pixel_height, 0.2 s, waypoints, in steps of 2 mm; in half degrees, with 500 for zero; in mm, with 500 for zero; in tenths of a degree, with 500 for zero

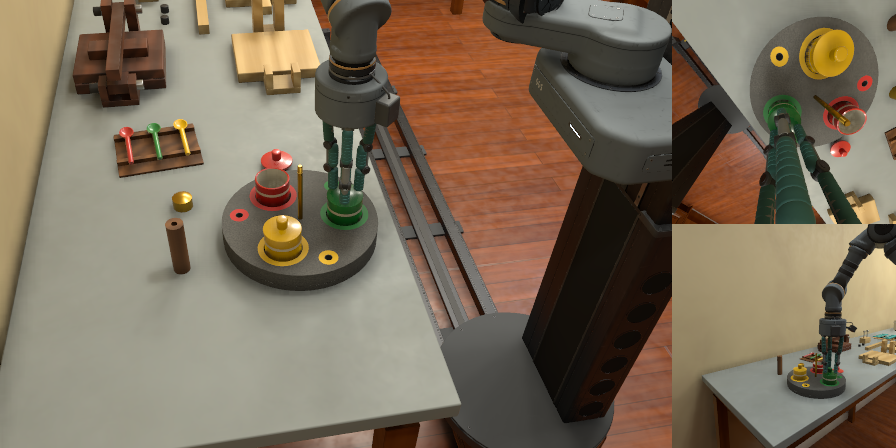R 36 673 814, 0 100 -1, -90 -1 -44, 31. Base. Camera 1647, 2 68 73, 100 -3 0

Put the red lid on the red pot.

R343178493501500501500
